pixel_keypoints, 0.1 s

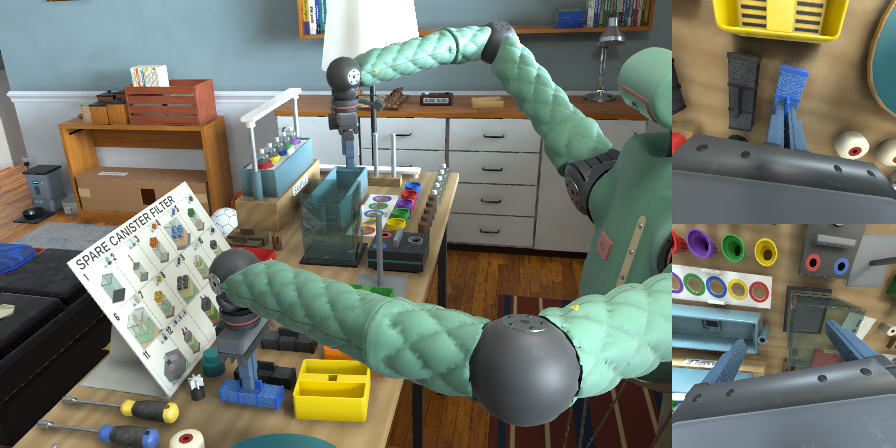R 31 -174 1606, 6 92 39, 7 39 -92, 110. L -151 275 1092, 5 92 39, -28 39 -88, 4. Base. Camera 717, -5 -92 -39

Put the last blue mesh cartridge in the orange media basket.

R509330500509388500513410500 L404622489410716492414706488
